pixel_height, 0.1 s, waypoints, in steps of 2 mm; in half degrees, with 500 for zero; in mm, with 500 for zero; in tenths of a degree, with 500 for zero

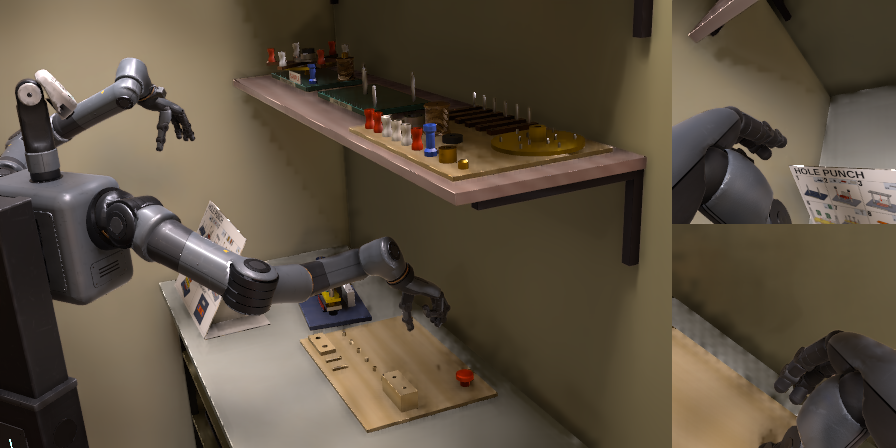R 141 840 1678, -1 100 1, 93 1 36, 47, tips 17 15 123, 26 79 125, 6 79 125, -13 40 67. L -471 466 2105, 0 100 0, -49 0 -87, 96, tips 17 13 122, 29 -106 123, 6 -107 125, -18 -107 121. Base. Camera 1779, -2 33 94, 100 7 0

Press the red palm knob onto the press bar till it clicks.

R431327467500497500501t500499500i500500500m500500500r500500499 L173140657502500500500 B500500500
